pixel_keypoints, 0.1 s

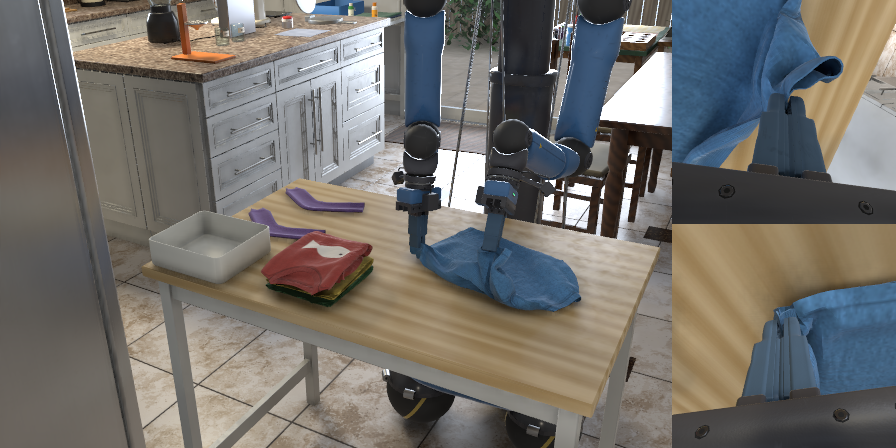R 182 39 1559, -1 97 22, 79 -13 60, 3. L 310 43 1392, -21 97 -8, -42 -17 -89, 3. Base. Camera 1505, -3 -91 -41

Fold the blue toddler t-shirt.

R586446503578525503583524501 L666447516655529506658533510 B500500500
